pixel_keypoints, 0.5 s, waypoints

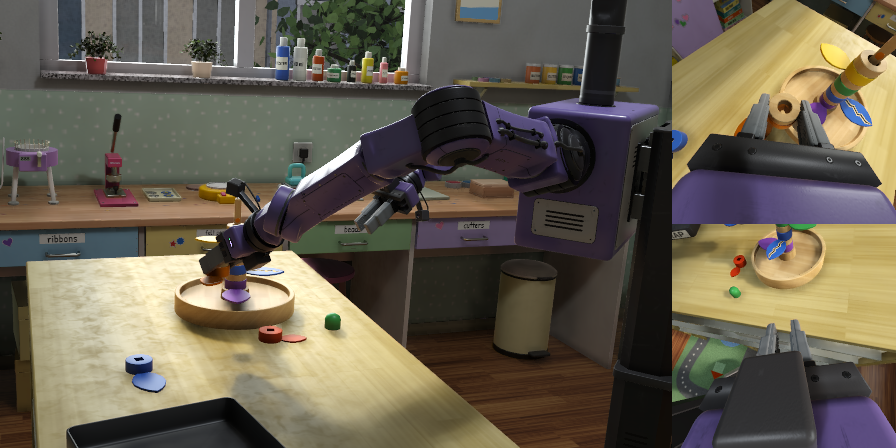R 63 1 1771, -65 65 -40, -65 -21 73, 20. L -206 67 1463, -63 39 67, 68 -13 72, 41. Camera 543, 6 -97 -23

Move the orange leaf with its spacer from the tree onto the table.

R564446500 L412619476391647480365656484
